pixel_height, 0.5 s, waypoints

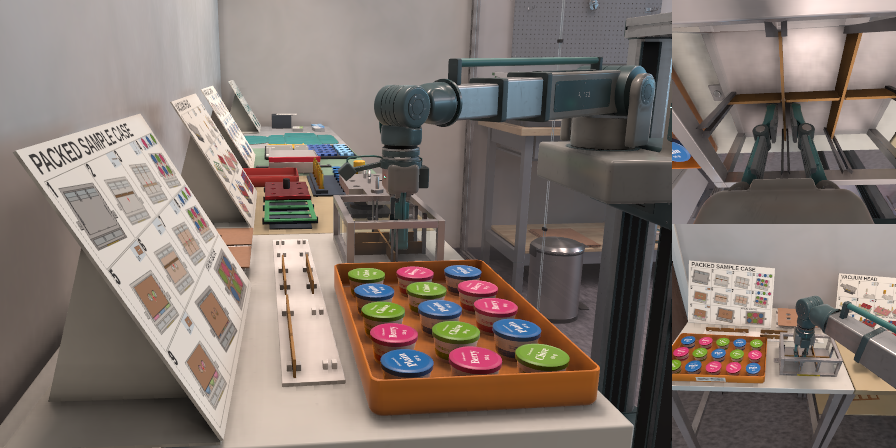R 110 288 1066, 0 100 0, -10 0 99, 16. Camera 328, 0 24 97, 100 0 0

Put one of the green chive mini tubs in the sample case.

R395199115500488500500
